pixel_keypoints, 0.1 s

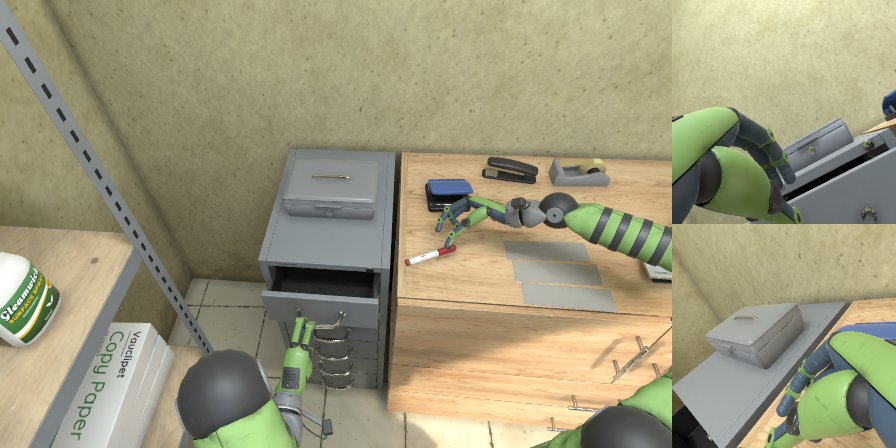R 263 26 1063, -74 60 30, -32 -70 64, 22, tips 16 13 146, 15 65 144, 7 35 80. L -61 261 992, 14 -24 96, 1 97 24, 46, tips 15 -10 147, 23 -71 144, 6 -72 144. Camera 1728, -6 -66 -75

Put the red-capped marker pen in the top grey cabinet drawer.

R645477511608530513600515508t499502500i500501500m500499500 L465715552475693547476652546t500500500i500500500m500500500
